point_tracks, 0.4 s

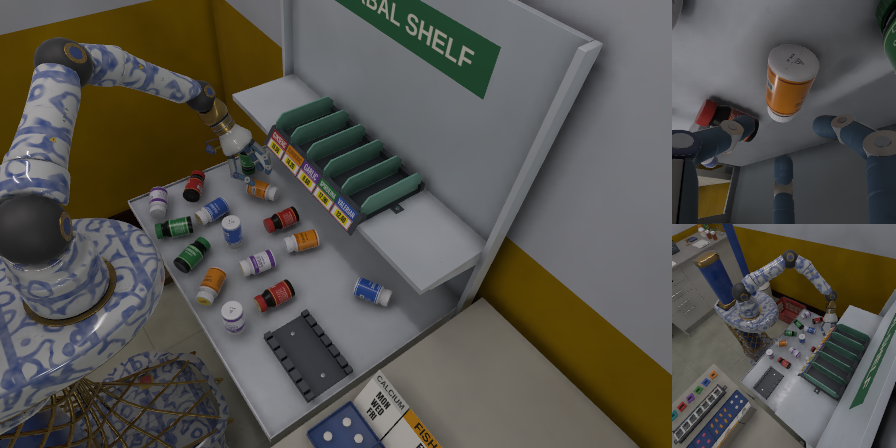R -206 -142 1293, 51 68 52, 62 -71 34, 48, tips 0 -38 147, 32 19 146, -19 10 146. Base. Camera 1728, 5 -65 -76
0: (232.4, 136.8, 1.230)
1: (251.2, 179.6, 1.281)
2: (267.9, 162.7, 1.304)
3: (0.000, -0.038, 0.147)
4: (0.032, 0.019, 0.146)
5: (-0.019, 0.010, 0.146)
base: (0.000, 0.000, 0.000)

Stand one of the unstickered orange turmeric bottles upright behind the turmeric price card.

0: (233.6, 137.2, 1.236)
1: (252.3, 179.9, 1.286)
2: (270.5, 163.5, 1.301)
3: (0.000, -0.037, 0.147)
4: (0.033, 0.019, 0.146)
